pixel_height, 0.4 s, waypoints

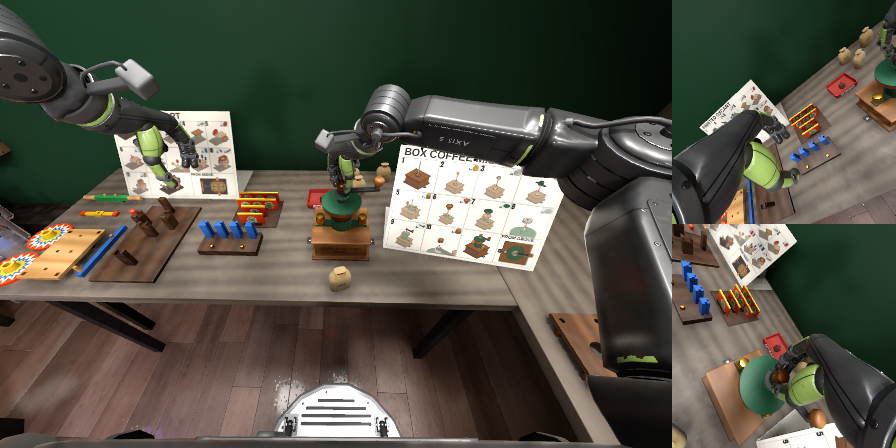R 15 335 449, 1 100 0, -50 1 87, 19, tips 15 29 125, 24 63 126, 6 64 126, -10 40 66, -21 39 59. L -289 235 358, 0 100 0, -2 0 -100, 48, tips 15 -15 124, 24 -78 125, 7 -78 125, -10 -40 66, -21 -39 60. Base. Head 0 47. Camera 557, 0 73 69, 100 0 0

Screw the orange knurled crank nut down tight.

R341184222500513501483t501516495i499493497m500493496r500500496l501500496 L179170322500500500499t500500500i500500500m500500500r500500499l501500500 B500500500
